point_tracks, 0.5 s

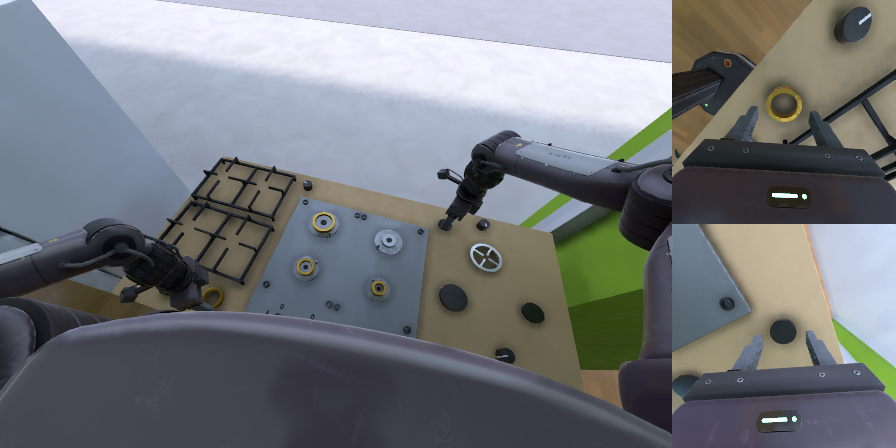R 369 -17 749, 0 52 85, 61 -67 41, 62. L -348 186 615, 0 52 85, -39 -78 48, 74. Base. Head 10 58. Camera 1533, 0 -53 -85
0: (466.5, 194.4, 0.647)
1: (443.3, 226.2, 0.732)
2: (453.6, 209.5, 0.766)
10: (178.4, 278.3, 0.512)
11: (202.4, 276.9, 0.637)
12: (206.6, 309.6, 0.592)
base: (0.000, 0.000, 0.000)
head: (0.174, 1.014)

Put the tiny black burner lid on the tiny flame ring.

0: (462.7, 198.8, 0.664)
1: (440.5, 229.2, 0.749)
2: (450.5, 213.1, 0.782)
10: (178.4, 278.3, 0.512)
11: (202.4, 276.9, 0.637)
12: (206.7, 309.6, 0.592)
head: (0.175, 1.014)
